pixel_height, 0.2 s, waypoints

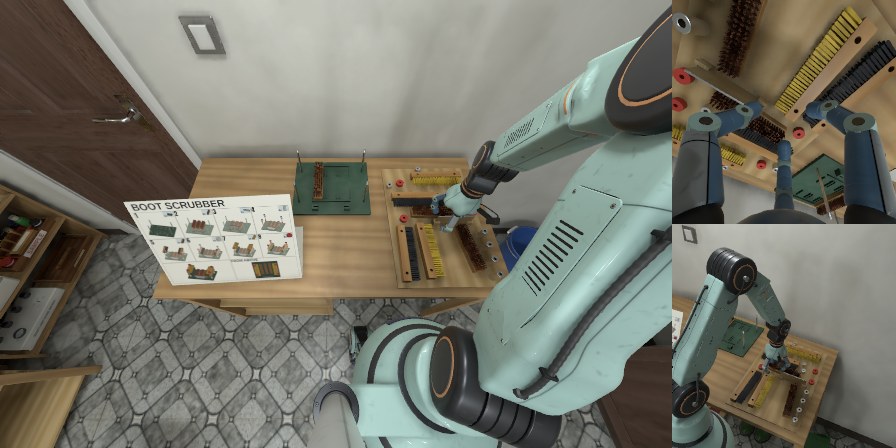R 344 611 344, 0 100 1, -99 0 -13, 57, tips 0 -37 147, 31 19 146, -31 19 146. Base. Head 0 62. Camera 741, 0 88 47, 100 0 0

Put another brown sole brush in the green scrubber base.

R460226121500499499501i500500500m500500500 B500500500
